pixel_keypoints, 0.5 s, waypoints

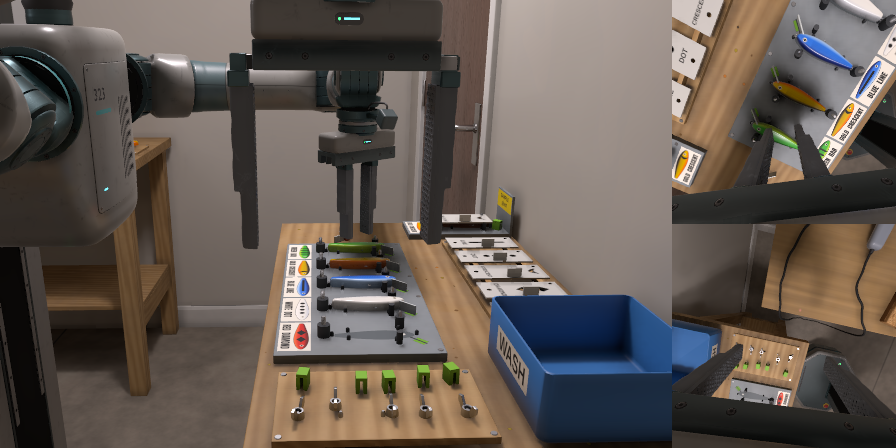R 5 3 462, -1 96 28, -99 2 -11, 128. L 35 8 1024, 0 96 28, -79 17 -59, 34. Base. Camera 350, 0 -96 -28

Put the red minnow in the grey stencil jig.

R507265501598501500409507500 L510393640497483651524484620 B500500500
